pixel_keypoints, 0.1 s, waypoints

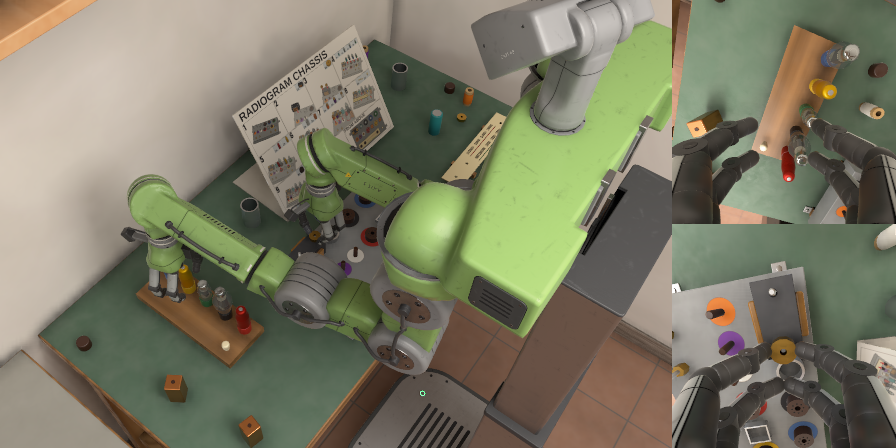R -33 14 1491, -1 59 81, -69 -59 42, 19, tips 18 -18 147, 18 18 147, -18 7 143, -18 -7 143. L -309 109 1347, 0 58 81, 31 -77 56, 50, tips 18 33 147, 18 -33 147, -18 -33 147, -18 33 147. Base. Camera 1341, 1 -59 -81

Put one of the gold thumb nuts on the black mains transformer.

R484457501491517500477499501t499499500i500501500m500501500r500500501 L332530500353557501335603499t500500500i500500500m500500500r500500500 B500500500
